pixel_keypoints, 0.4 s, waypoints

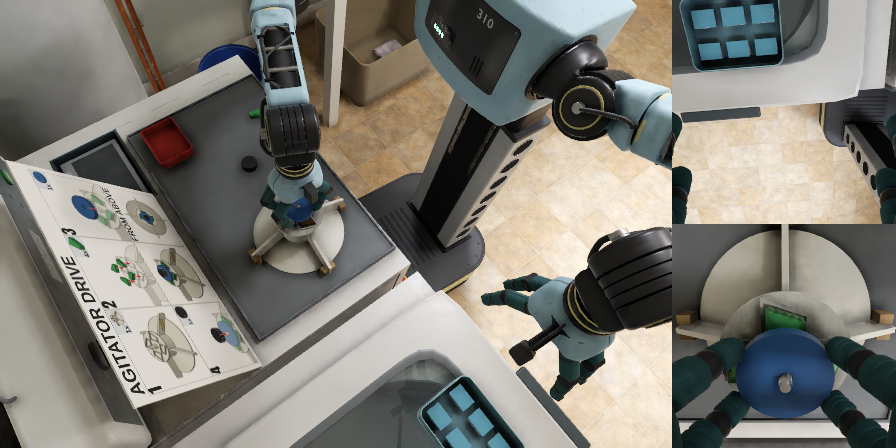R -69 -33 851, -5 43 90, 81 -52 29, 45, tips 19 -30 131, 19 31 131, -19 30 131, -19 -29 131. L 245 139 592, -4 42 90, -51 -79 35, 112, tips 19 66 131, 19 -66 131, -19 -66 131, -19 66 131. Base. Camera 882, 4 -43 -90

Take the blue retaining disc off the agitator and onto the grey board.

R458404471449472478471451472t500514497i500478495m500478494r500520495 L745628500662599500731737500 B500500500
